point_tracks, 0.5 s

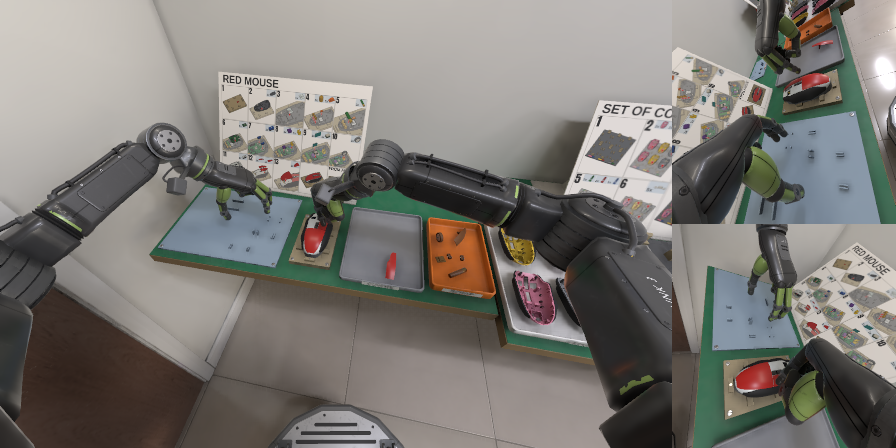R -26 -5 609, -9 72 68, -66 -56 50, 0, tips 21 44 80, 17 48 124, 6 44 74, -10 40 66, -22 39 60. L -216 -31 648, 0 67 74, -95 24 -22, 77, tips 15 -1 124, 24 -92 125, 6 -93 125, -10 -40 66, -21 -39 59. Base. Head 0 48. Camera 522, 0 -67 -74
0: (327.4, 176.6, 0.527)
1: (326.5, 223.3, 0.604)
2: (320.9, 218.5, 0.614)
3: (0.021, 0.044, 0.080)
4: (0.017, 0.048, 0.124)
5: (0.006, 0.044, 0.074)
6: (-0.010, 0.040, 0.066)
7: (-0.022, 0.039, 0.060)
10: (232.0, 169.8, 0.559)
11: (225.7, 214.8, 0.638)
12: (266.2, 205.6, 0.659)
13: (0.015, -0.001, 0.124)
14: (0.024, -0.092, 0.125)
15: (0.006, -0.093, 0.125)
16: (-0.010, -0.040, 0.066)
17: (-0.021, -0.039, 0.059)
base: (0.000, 0.000, 0.000)
head: (-0.002, 0.836)

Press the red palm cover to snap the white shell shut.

0: (317.2, 177.3, 0.529)
1: (317.4, 223.8, 0.606)
2: (312.2, 218.9, 0.616)
3: (0.022, 0.044, 0.080)
10: (231.9, 170.0, 0.559)
11: (225.7, 215.0, 0.638)
12: (266.1, 205.7, 0.659)
16: (-0.010, -0.041, 0.066)
base: (0.000, 0.000, 0.001)
head: (-0.005, 0.834)
